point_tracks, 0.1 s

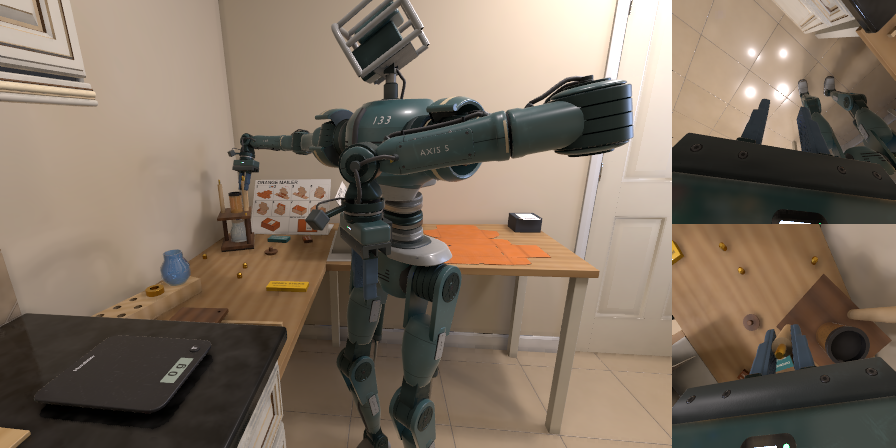R -410 -162 1516, -10 99 -5, -92 -8 39, 19. L 49 106 586, 4 96 28, -29 -25 92, 37. Base. Camera 536, -3 -96 -28
0: (245.7, 159.9, 1.522)
1: (246.2, 186.7, 1.509)
2: (239.0, 186.4, 1.524)
10: (362.2, 217.2, 0.553)
11: (357.7, 278.0, 0.613)
12: (370.0, 291.9, 0.560)
base: (0.000, 0.000, 0.000)

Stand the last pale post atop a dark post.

0: (245.2, 160.6, 1.519)
1: (243.8, 187.4, 1.510)
2: (240.1, 187.2, 1.518)
10: (362.2, 217.3, 0.553)
11: (357.7, 278.1, 0.613)
12: (370.1, 292.0, 0.560)
